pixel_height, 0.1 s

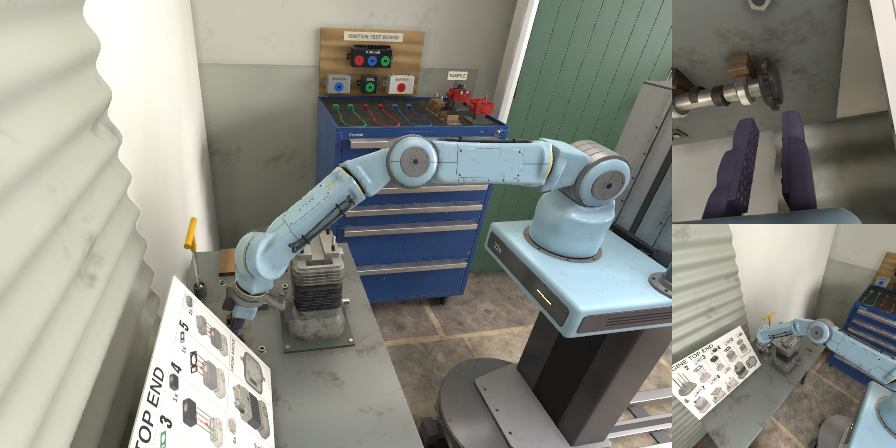R -178 618 596, -33 94 -6, 18 0 -98, 19. Camera 691, 2 51 86, 100 -5 0

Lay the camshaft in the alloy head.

R232333062500500500500
